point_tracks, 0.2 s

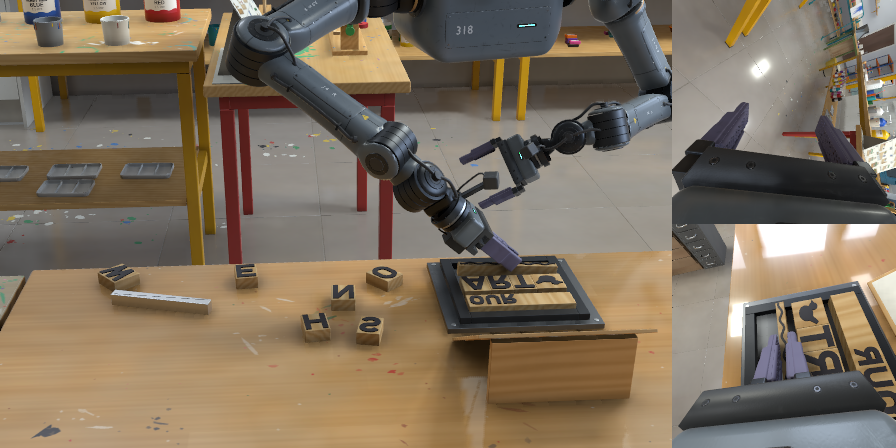R 295 59 1590, 76 57 30, 6 41 -91, 13. L 291 -89 1945, -86 42 28, -34 -89 29, 94. Base. Camera 760, -1 -91 -41
0: (457.6, 216.8, 1.554)
1: (506.4, 253.2, 1.605)
2: (510.7, 261.7, 1.575)
10: (527.9, 155.0, 1.912)
11: (464.3, 156.5, 1.962)
12: (485.3, 204.7, 1.928)
base: (0.000, 0.000, 0.000)

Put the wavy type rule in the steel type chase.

0: (456.1, 219.8, 1.556)
1: (506.9, 256.5, 1.601)
2: (509.6, 261.8, 1.582)
10: (527.9, 155.1, 1.912)
11: (464.4, 156.6, 1.962)
12: (485.4, 204.8, 1.929)
